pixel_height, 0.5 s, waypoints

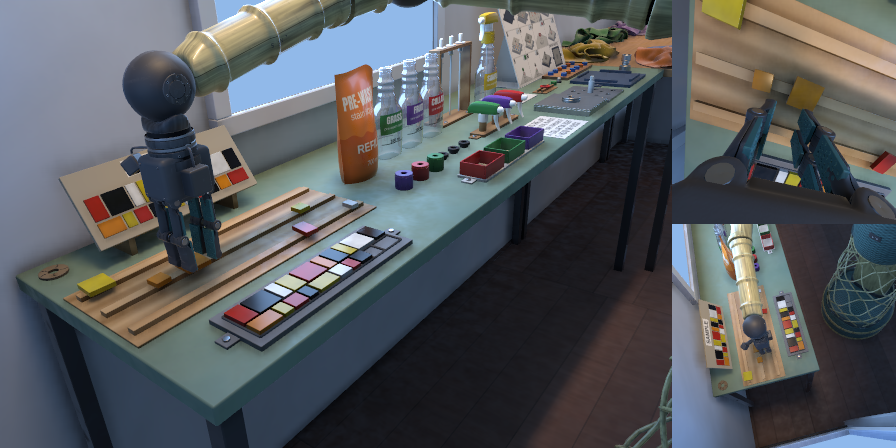R -228 357 701, 1 100 -1, 61 0 79, 32. Camera 414, -3 43 90, 100 7 0

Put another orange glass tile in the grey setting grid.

R154260046501499501500
